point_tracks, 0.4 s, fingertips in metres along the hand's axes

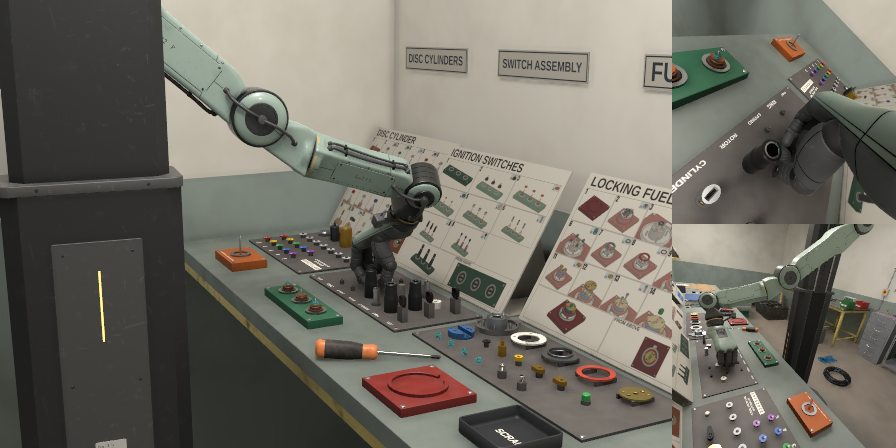R 75 132 1790, 0 98 22, -59 -17 79, 0, tips 23 43 129, 25 67 131, 8 52 84, -14 49 75. Base. Camera 1347, -1 -98 -22
0: (371.9, 230.5, 1.764)
1: (374.7, 288.5, 1.782)
2: (368.6, 286.3, 1.798)
3 thumb: (0.023, 0.043, 0.129)
4 index: (0.025, 0.067, 0.131)
5 middle: (0.008, 0.052, 0.084)
6 ring: (-0.014, 0.049, 0.075)
base: (0.000, 0.000, 0.000)

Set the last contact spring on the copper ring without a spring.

0: (371.7, 213.8, 1.756)
1: (374.4, 272.3, 1.774)
2: (368.4, 270.1, 1.790)
3 thumb: (0.023, 0.046, 0.128)
4 index: (0.025, 0.063, 0.130)
5 middle: (0.008, 0.053, 0.081)
6 ring: (-0.014, 0.050, 0.072)
base: (0.000, 0.000, -0.001)
